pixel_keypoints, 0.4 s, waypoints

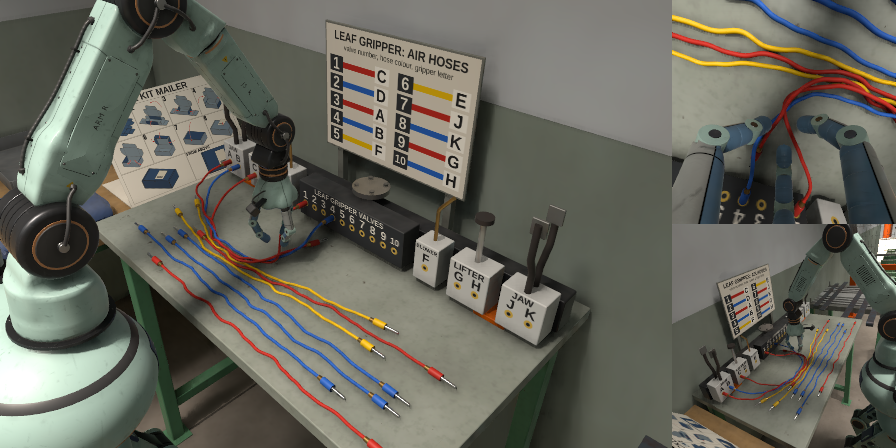R -128 26 1217, 0 84 54, -59 -43 68, 32, tips 0 -24 147, 21 12 147, -21 12 147. Base. Camera 752, 0 -84 -54

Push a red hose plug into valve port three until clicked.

R436448497444527498435512496t500503500i497498500m503498500 B500500500
